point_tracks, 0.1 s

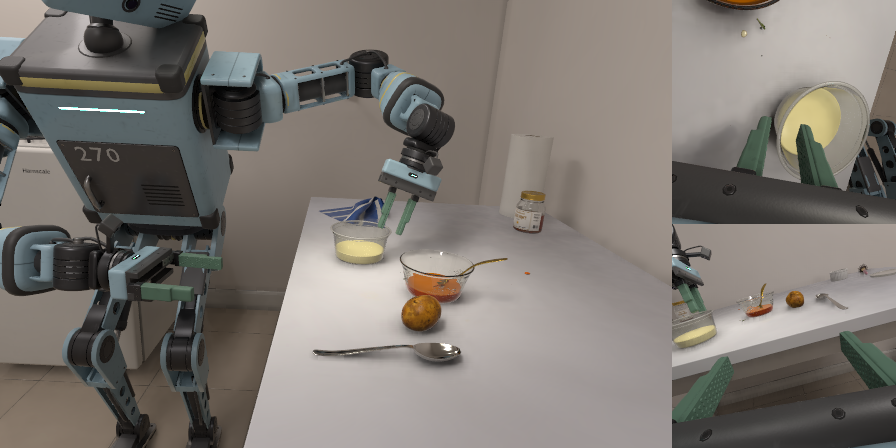R -213 84 712, 99 8 -9, -11 29 -95, 110. L 110 3 899, -35 93 11, -94 -35 -4, 28. Camera 1074, 5 -96 -28
0: (128.3, 269.7, 0.723)
1: (215.4, 261.1, 0.774)
2: (182.7, 294.2, 0.650)
10: (412.6, 167.9, 0.886)
11: (379.1, 220.3, 0.898)
12: (401.3, 228.7, 0.900)

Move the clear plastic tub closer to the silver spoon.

0: (128.3, 269.7, 0.723)
1: (215.4, 261.1, 0.774)
2: (182.7, 294.1, 0.650)
10: (410.7, 176.0, 0.889)
11: (377.2, 228.0, 0.902)
12: (399.3, 236.4, 0.903)
